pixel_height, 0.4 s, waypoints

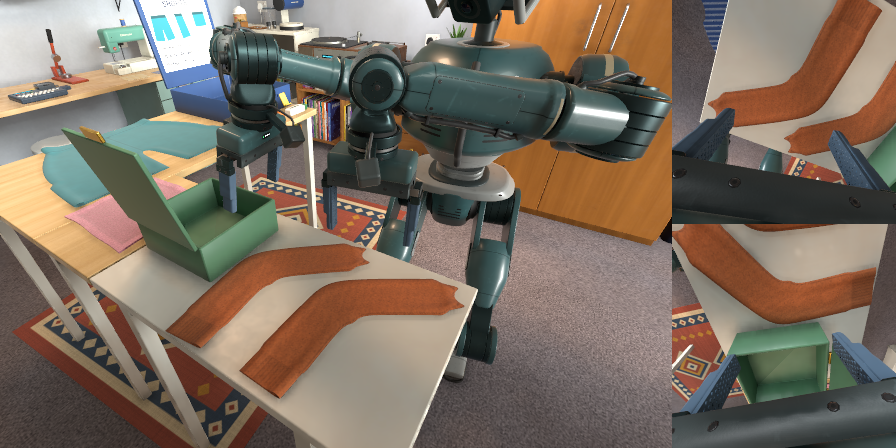R -146 291 523, -17 98 8, -46 0 -89, 105. L 44 303 420, 0 100 0, -93 0 37, 107. Base. Camera 482, -1 58 82, 100 1 0

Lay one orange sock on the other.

R233226154505500508470 L358224148500479500468 B500500500
